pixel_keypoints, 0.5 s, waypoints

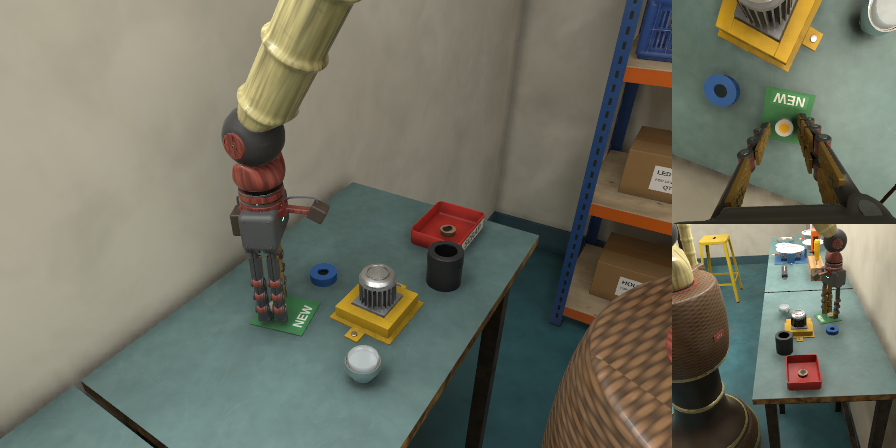R -95 118 825, 4 84 53, -11 53 -84, 44. Camera 567, -4 -84 -54

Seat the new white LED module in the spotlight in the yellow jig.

R431516500443595490436622510
